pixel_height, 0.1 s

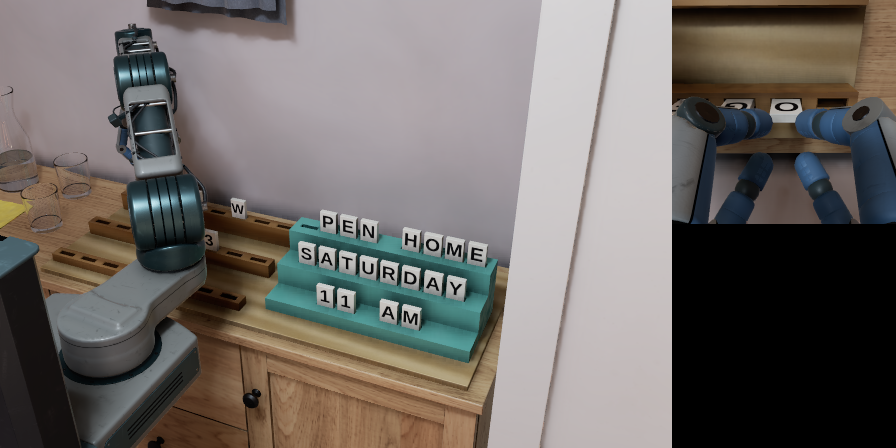R -424 769 1585, 0 100 -1, -36 1 93, 33, tips 0 -26 157, 26 0 157, 0 26 158, -26 0 157. Base. Camera 917, -1 51 86, 100 1 0

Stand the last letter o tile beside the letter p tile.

R149159149501500500499t500500500i500500500m500501499r500500500 B500500500
